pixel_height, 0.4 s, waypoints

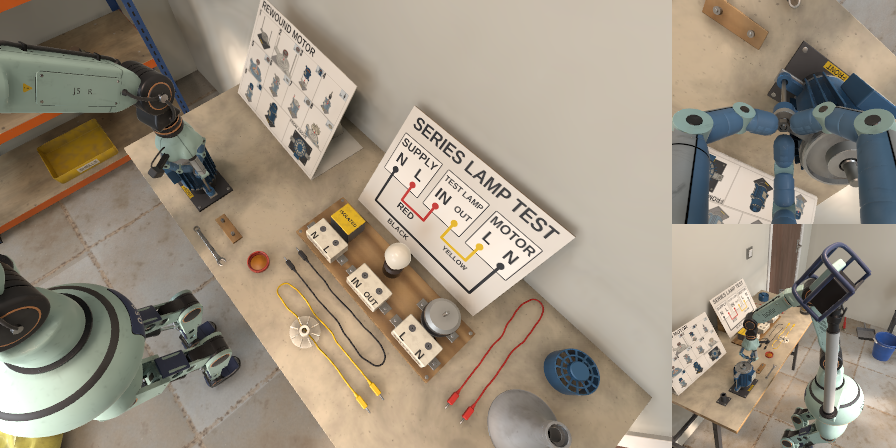R -335 708 480, 1 100 0, -69 0 72, 13, tips 0 -14 133, 12 7 133, -13 7 133. Base. Camera 865, 0 90 43, 100 0 0

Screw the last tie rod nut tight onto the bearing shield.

R196168157500505500488t500505500i495497500m505497500
